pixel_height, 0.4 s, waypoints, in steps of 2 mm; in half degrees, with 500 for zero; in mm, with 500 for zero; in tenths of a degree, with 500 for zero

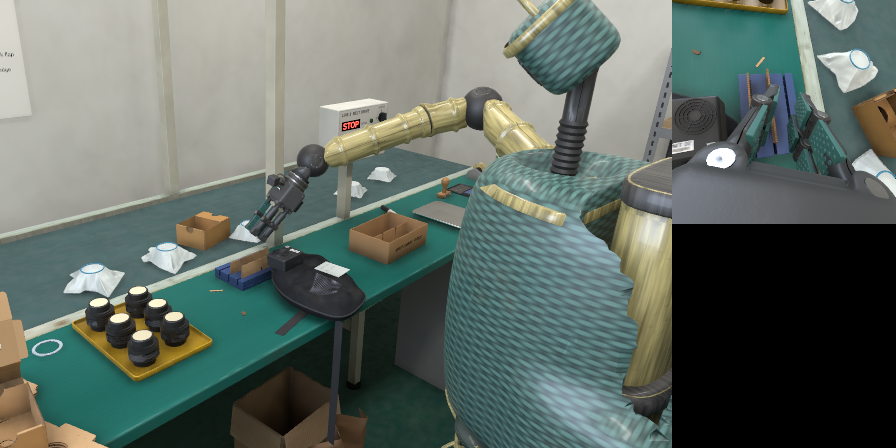R -177 583 1360, -59 74 -32, -48 0 88, 22. Base. Camera 1462, 2 38 93, 100 -4 0

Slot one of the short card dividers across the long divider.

R258233435499461501500 B500500500
